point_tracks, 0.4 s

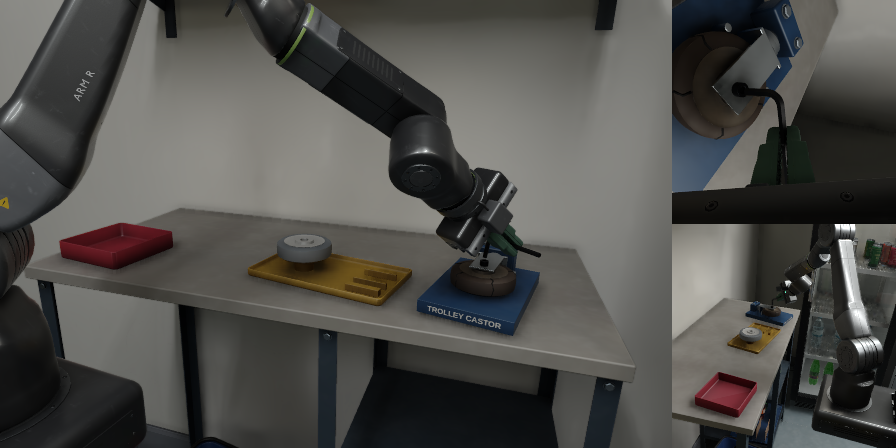R 258 31 701, 69 50 53, 55 -83 8, 5. Base. Camera 324, 2 -96 -27
0: (465.5, 201.1, 0.638)
1: (505.0, 250.7, 0.700)
2: (513.8, 236.6, 0.702)
base: (0.000, 0.000, 0.000)

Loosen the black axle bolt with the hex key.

0: (463.7, 203.5, 0.642)
1: (504.4, 252.8, 0.702)
2: (511.6, 241.7, 0.704)
